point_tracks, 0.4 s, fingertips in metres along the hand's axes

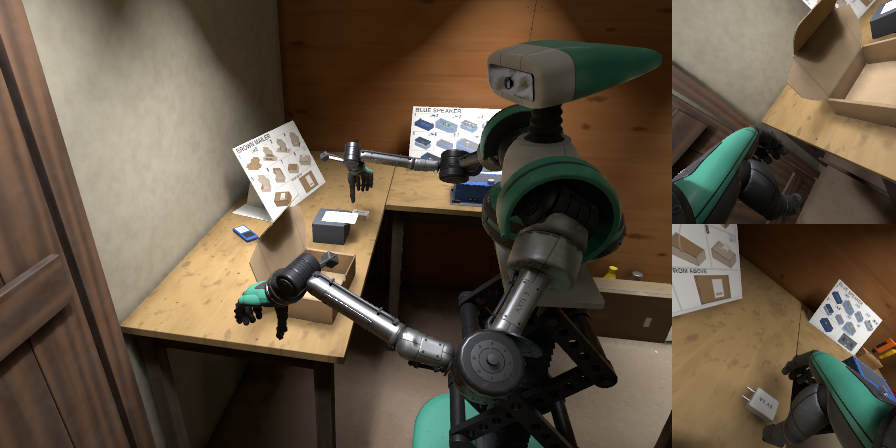R 75 -112 1646, 3 85 52, 32 -50 80, 76, tips 15 1 125, 21 92 126, 4 92 126, -13 92 122, -27 93 108. L -142 208 946, -6 86 51, 73 39 -56, 59, tips 15 -10 124, 21 -84 125, 4 -84 125, -13 -84 122, -28 -86 109. Base. Camera 1572, -1 -89 -46
0: (355.5, 161.6, 1.583)
1: (351.8, 198.2, 1.607)
2: (359.2, 186.3, 1.684)
3 thumb: (0.015, 0.001, 0.125)
4 index: (0.021, 0.092, 0.126)
5 middle: (0.004, 0.092, 0.126)
6 ring: (-0.013, 0.092, 0.122)
7 little: (-0.027, 0.093, 0.108)
10: (266.0, 277.1, 0.885)
11: (279.5, 332.8, 0.924)
12: (255.0, 313.5, 0.968)
13 thumb: (0.015, -0.010, 0.124)
14 index: (0.021, -0.084, 0.125)
15 middle: (0.004, -0.084, 0.125)
16 ring: (-0.013, -0.084, 0.122)
17 little: (-0.028, -0.086, 0.109)
base: (0.000, 0.000, 0.000)

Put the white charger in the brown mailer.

0: (357.0, 172.3, 1.617)
1: (353.1, 208.0, 1.639)
2: (361.7, 196.4, 1.715)
4 index: (0.020, 0.092, 0.126)
6 ring: (-0.013, 0.091, 0.122)
7 little: (-0.027, 0.094, 0.107)
10: (265.9, 277.2, 0.885)
11: (279.5, 333.0, 0.924)
12: (254.9, 313.6, 0.968)
13 thumb: (0.015, -0.010, 0.125)
14 index: (0.021, -0.083, 0.125)
17 little: (-0.028, -0.086, 0.110)
